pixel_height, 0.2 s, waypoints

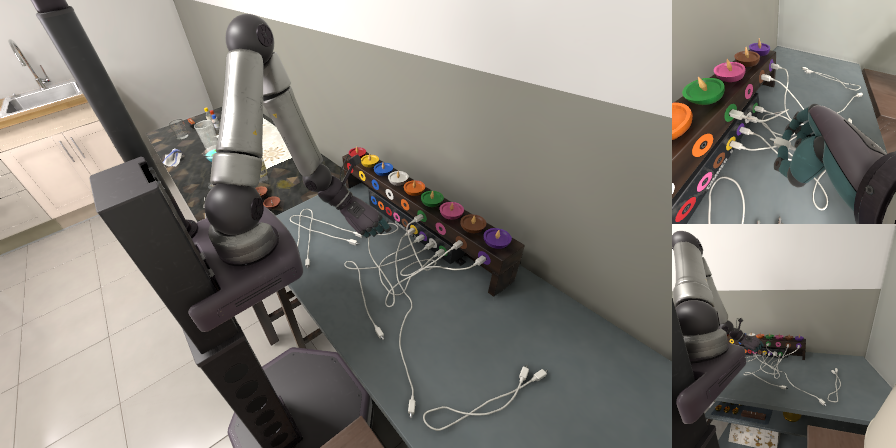R 43 685 761, 42 86 27, 55 -1 -83, 2, tips 18 35 106, 19 58 108, 7 45 63, -10 43 56, -22 42 51. Base. Camera 801, -9 65 75, 99 13 0

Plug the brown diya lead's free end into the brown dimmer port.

R380223085494500495499t503523485i505477482m500499500r500500500l500500500 B500500500
